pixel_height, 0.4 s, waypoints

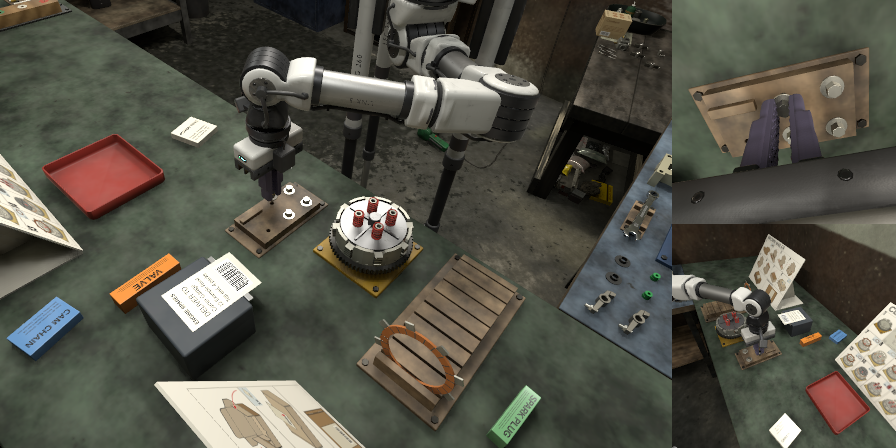R -77 557 578, -1 100 1, 65 0 76, 11. Base. Camera 610, 5 74 67, 100 -7 0

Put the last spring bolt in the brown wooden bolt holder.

R271190050500500500489 B500500500
